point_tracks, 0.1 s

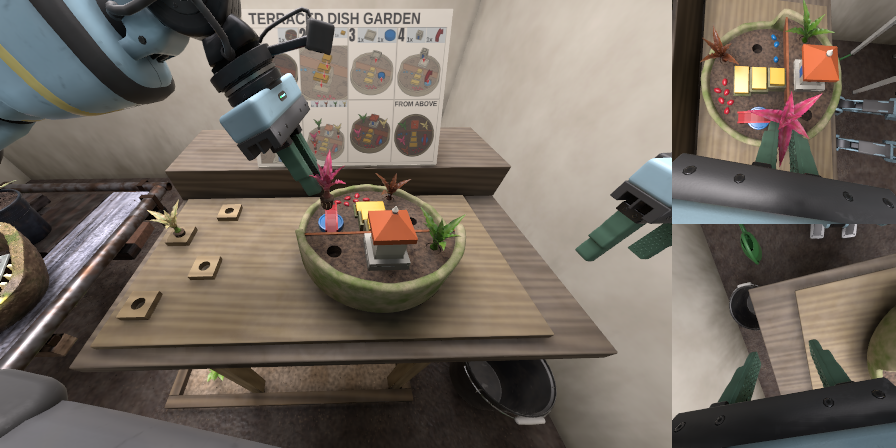R 367 32 291, 2 69 72, -100 4 -1, 62. L -31 -60 314, 45 69 57, -18 69 -70, 14. Base. Head 9 46. Camera 380, 0 -69 -72
0: (734.2, 167.7, 0.204)
1: (648.5, 246.8, 0.291)
2: (585.9, 249.2, 0.291)
10: (257.4, 92.5, 0.246)
11: (309.3, 187.1, 0.302)
12: (315.5, 173.5, 0.326)
base: (0.000, 0.000, 0.000)
head: (0.156, 0.805)

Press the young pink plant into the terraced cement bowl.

0: (734.8, 167.6, 0.204)
1: (648.6, 246.7, 0.291)
2: (586.0, 249.1, 0.290)
10: (305.5, 94.1, 0.260)
11: (347.7, 181.9, 0.320)
12: (349.8, 171.6, 0.339)
